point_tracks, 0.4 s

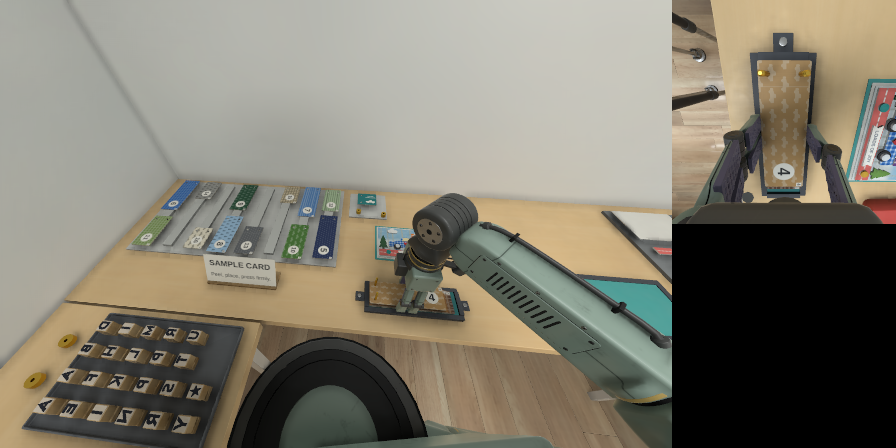R 163 160 520, 0 67 74, 10 -74 66, 55. Base. Head -4 48. Camera 1333, 0 -67 -74
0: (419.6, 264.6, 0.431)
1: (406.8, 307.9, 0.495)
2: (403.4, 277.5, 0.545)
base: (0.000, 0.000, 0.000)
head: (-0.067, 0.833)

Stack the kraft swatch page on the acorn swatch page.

0: (418.9, 265.9, 0.434)
1: (406.5, 312.1, 0.494)
2: (402.8, 275.6, 0.553)
